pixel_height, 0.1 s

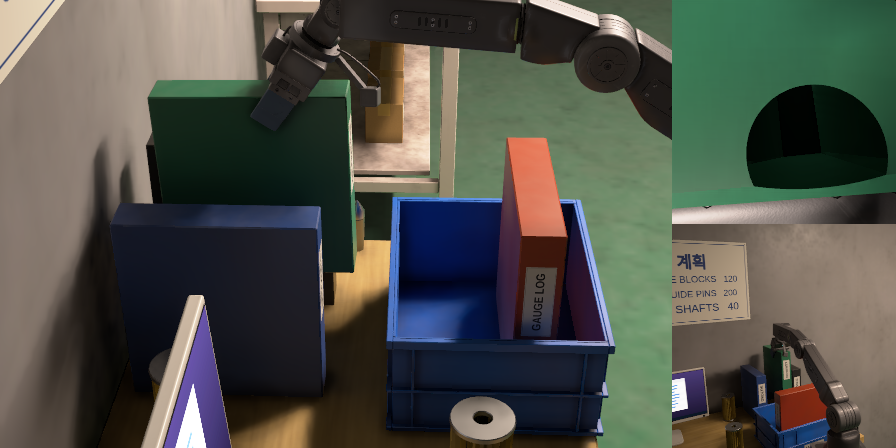R -99 643 1342, -55 83 5, -10 0 -100, 56. Camera 1004, -1 53 85, 100 2 0

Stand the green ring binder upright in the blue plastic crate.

R272095375500501503490
